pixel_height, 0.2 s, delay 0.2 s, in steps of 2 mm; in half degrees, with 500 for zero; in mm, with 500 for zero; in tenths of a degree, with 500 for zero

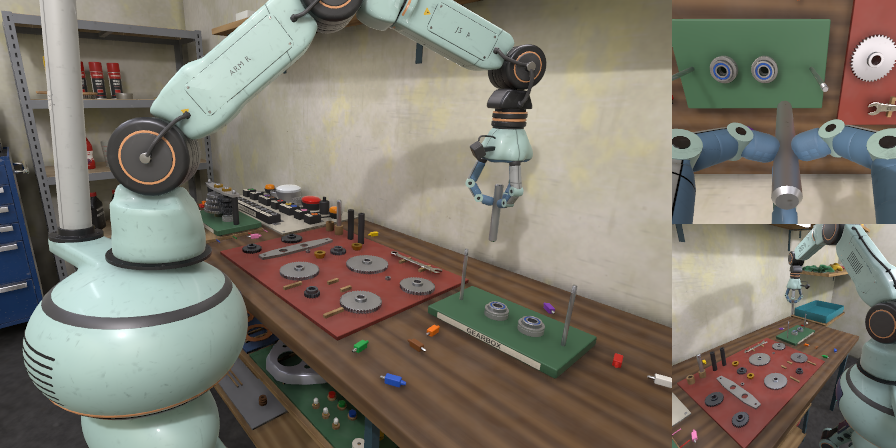R 317 203 764, 0 100 1, -14 -1 99, 10, tips 0 -12 132, 13 7 132, -10 7 132. Base. Camera 1246, 0 30 95, 100 -1 0

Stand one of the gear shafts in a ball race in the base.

R542224516500500500511t500524477i469482462m531482460 B500500500
